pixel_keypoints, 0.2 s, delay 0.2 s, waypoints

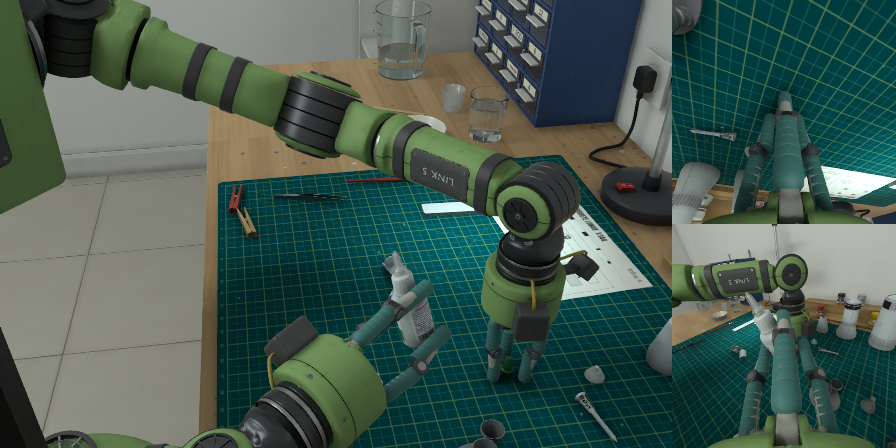R 75 82 633, 69 -47 55, 62 -1 -78, 42. L 202 165 816, 1 82 57, -84 -30 45, 27. Camera 623, -1 -82 -57

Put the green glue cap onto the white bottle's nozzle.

R491754499560629497605637503 L684591500662703492678713507
